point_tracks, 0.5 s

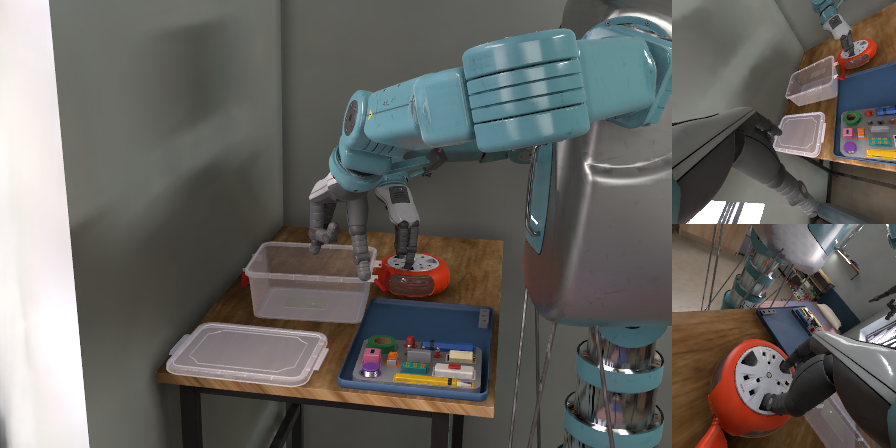R 128 65 1605, 0 96 29, 16 29 -94, 26, tips 15 19 124, 15 75 125, 6 43 74. L 2 45 1116, 0 95 30, 55 25 -79, 71, tips 15 12 123, 15 -104 124, 6 -44 74. Base. Camera 598, 1 -95 -30
0: (404.8, 195.8, 1.570)
1: (400.5, 254.0, 1.626)
2: (406.2, 261.9, 1.583)
3: (0.015, 0.019, 0.124)
4: (0.015, 0.075, 0.125)
5: (0.006, 0.043, 0.074)
10: (337.1, 167.4, 1.080)
11: (357.1, 267.7, 1.080)
12: (317.8, 247.6, 1.152)
13: (0.015, 0.012, 0.123)
14: (0.015, -0.104, 0.124)
15: (0.006, -0.044, 0.074)
base: (0.000, 0.000, 0.000)

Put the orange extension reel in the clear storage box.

0: (404.8, 198.4, 1.572)
1: (400.9, 257.1, 1.624)
2: (405.7, 263.8, 1.588)
3: (0.015, 0.024, 0.124)
4: (0.015, 0.071, 0.125)
5: (0.006, 0.043, 0.075)
10: (337.1, 167.4, 1.080)
11: (357.2, 267.7, 1.080)
12: (317.8, 247.6, 1.152)
14: (0.015, -0.107, 0.124)
